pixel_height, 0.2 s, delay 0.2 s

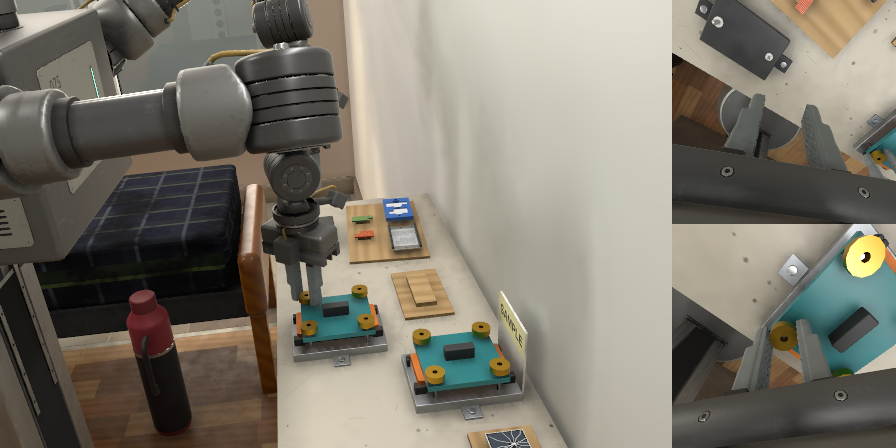R -90 535 849, 0 100 0, 85 0 -52, 24. L -83 439 1079, 1 100 0, 45 0 -90, 36. Camera 592, -4 44 90, 100 8 0

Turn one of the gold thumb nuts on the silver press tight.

R305293056500501500515 L309180152
